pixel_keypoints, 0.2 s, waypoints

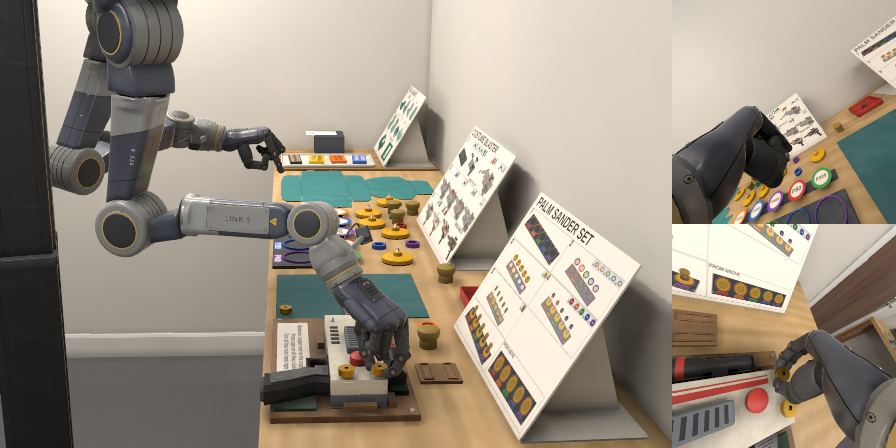R 68 212 1281, -1 96 28, 83 16 -53, 15, tips 15 31 123, 23 60 124, 6 62 125, -10 40 59, -21 41 54. L -127 -123 1886, 64 73 24, -77 62 14, 0, tips 21 -44 80, 17 -48 125, 6 -44 74, -10 -40 66, -22 -39 59. Base. Camera 614, 1 -96 -27

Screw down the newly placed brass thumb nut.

R546597501540705500549713502t502515495i499494498m499489496r500501498l500500499 L407355500t500500501i500500500m500500500r500500500l500500500 B500500500
